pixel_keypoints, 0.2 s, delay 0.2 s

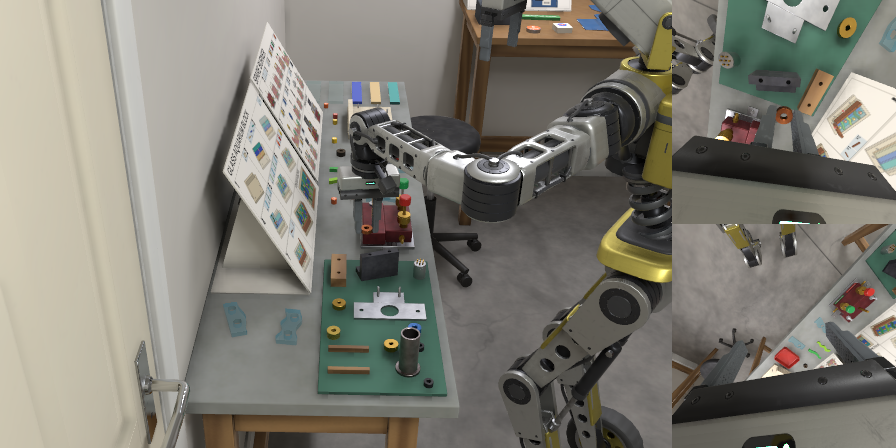R 343 -371 1617, -1 85 52, -62 40 -67, 110. L 59 3 1490, -1 85 52, -99 6 -11, 22. Camera 889, 1 -85 -52

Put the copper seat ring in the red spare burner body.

R668151500675224500646247500 L537379551530459550540458549
